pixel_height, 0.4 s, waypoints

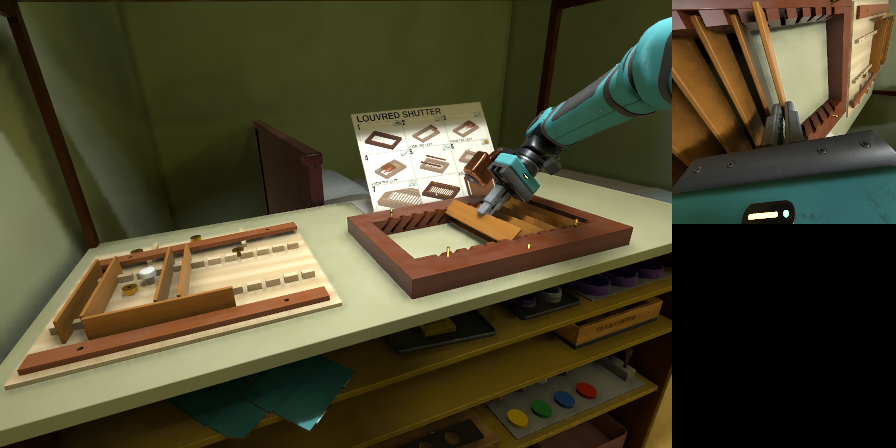R 314 286 740, -67 71 -22, -68 -71 -21, 5. Base. Camera 346, -2 37 93, 100 7 0

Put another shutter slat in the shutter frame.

R476220040501500500495 B500500500
